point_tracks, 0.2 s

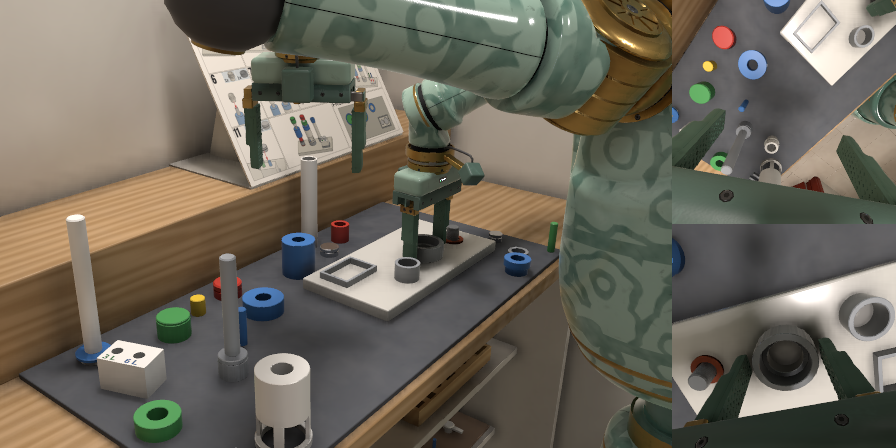R 134 29 1076, 0 93 38, -66 28 -70, 67. L -35 -77 845, 1 92 39, 99 5 -15, 110. Base. Camera 483, 1 -93 -38
0: (428.2, 166.0, 1.031)
1: (440.0, 233.8, 1.106)
2: (407.1, 251.1, 1.046)
10: (302.5, 55.2, 0.798)
11: (359.9, 160.2, 0.835)
12: (252.1, 155.9, 0.855)
base: (0.000, 0.000, 0.000)

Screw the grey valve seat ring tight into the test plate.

0: (428.0, 166.5, 1.030)
1: (427.0, 231.8, 1.114)
2: (420.3, 254.4, 1.036)
